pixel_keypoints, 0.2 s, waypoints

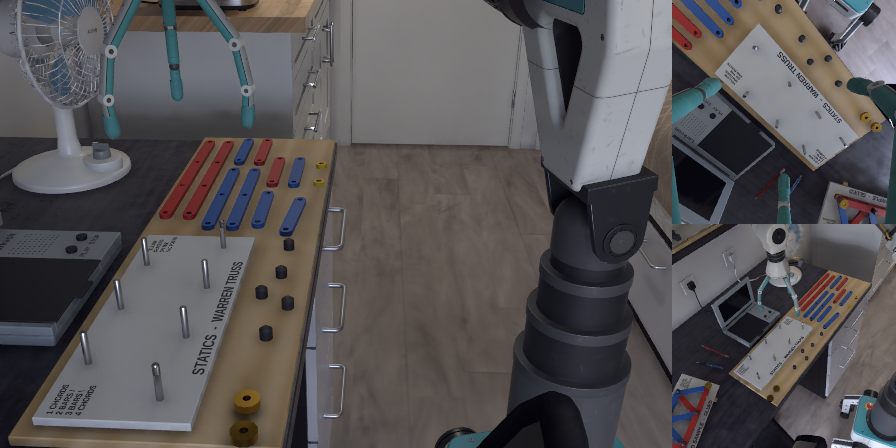R -181 -130 842, 1 90 44, 23 43 -87, 154, tips 0 -84 200, 72 42 200, -72 42 200. Base. Camera 513, 0 -90 -44

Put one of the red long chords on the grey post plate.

R334152603329277570362317630t500518500i485491500m515491500 B500500500
